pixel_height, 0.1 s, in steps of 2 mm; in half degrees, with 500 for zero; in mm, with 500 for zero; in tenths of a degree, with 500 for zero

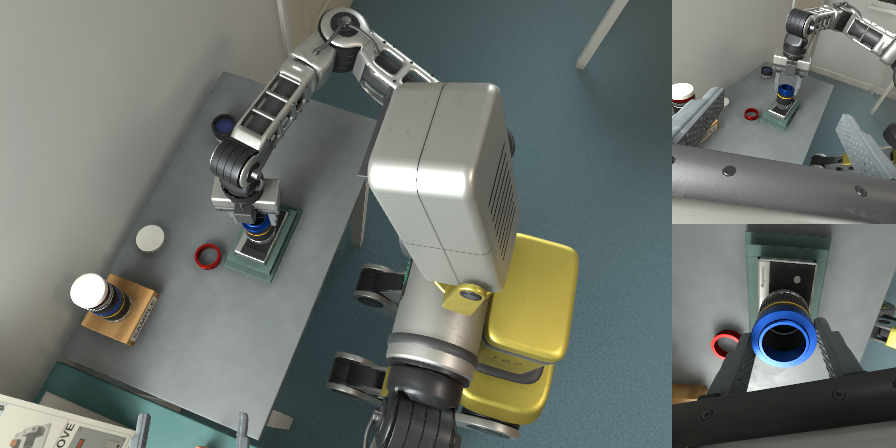R -159 904 386, 0 100 0, 100 0 -8, 57. L -183 689 17, -2 21 98, 100 7 0, 110. Base. Camera 1737, -1 92 38, 100 1 0

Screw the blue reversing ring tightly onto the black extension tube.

R255216417500501500524
